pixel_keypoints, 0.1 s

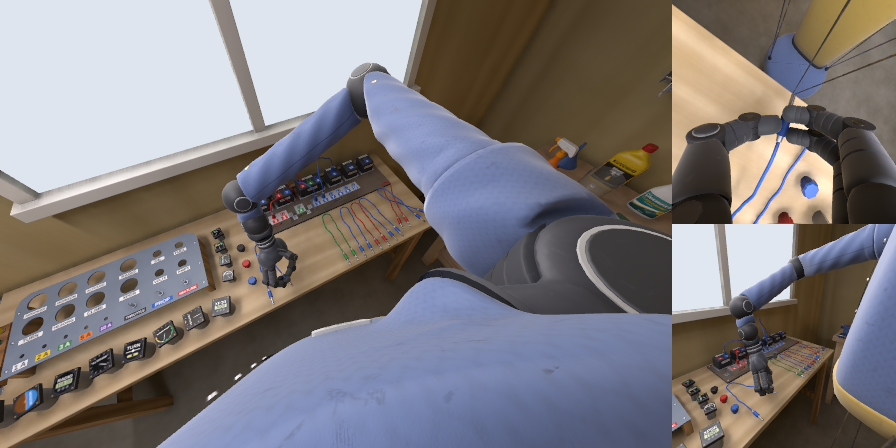R -179 198 818, 22 77 59, -50 61 -61, 2, tips 0 -14 159, 15 7 159, -15 13 160. Base. Head -24 57. Camera 861, 0 -55 -84

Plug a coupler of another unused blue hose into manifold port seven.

R448529490459557502457561510t500509494i500497498m500491496 B500500500 E501500
